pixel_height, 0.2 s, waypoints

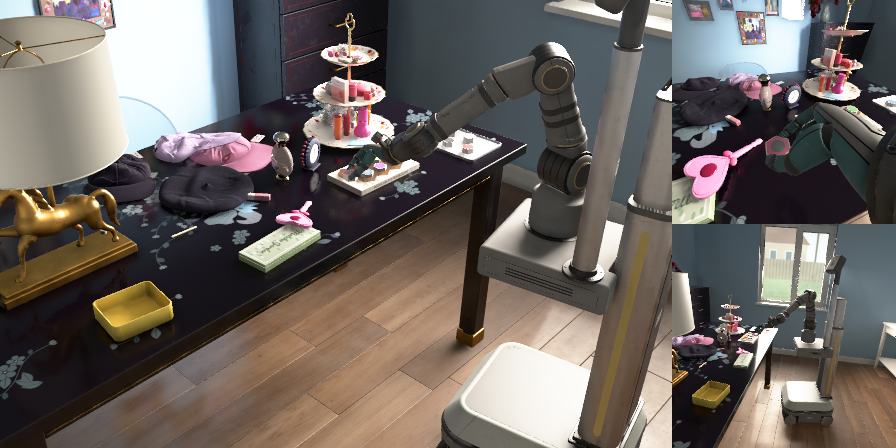R 39 857 1669, -69 71 -9, -13 0 99, 16, tips 12 19 104, 13 58 105, 5 38 53. Base. Camera 988, 0 52 86, 100 0 0

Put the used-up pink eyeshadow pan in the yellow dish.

R350171131500500501485t501515496i502486496m500499502 B494617514
